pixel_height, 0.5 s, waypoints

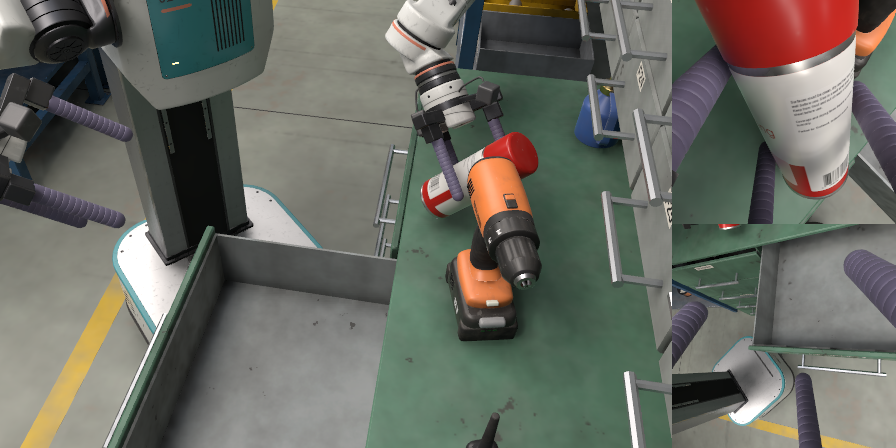R -249 500 540, 75 63 19, 41 -23 -88, 116. L 214 686 754, 36 65 -67, -69 -30 -66, 92. Camera 919, 0 71 70, 100 0 0

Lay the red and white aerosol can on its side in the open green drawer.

R102190418500500500500 L392203210524485531485
